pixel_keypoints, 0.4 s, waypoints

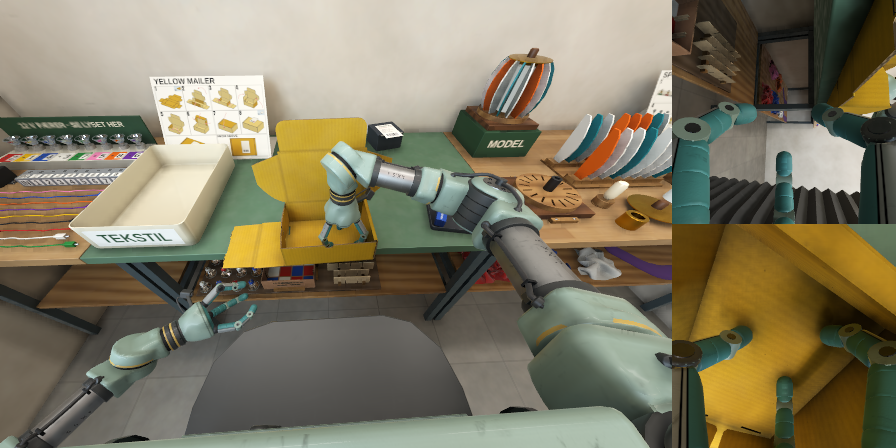R 16 38 636, 0 67 74, 11 74 -66, 67, tips 0 -42 146, 39 24 145, -32 19 145. L -246 199 606, 75 -34 56, -14 -92 -38, 60, tips 0 38 147, 33 -19 146, -33 -19 147. Base. Camera 1330, 0 -68 -74

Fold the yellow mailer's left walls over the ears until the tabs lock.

R505480523503507523506544514t500499501i498497501m495502502 L360612506404557503413597508t500500500i500500500m500500500 B500500500
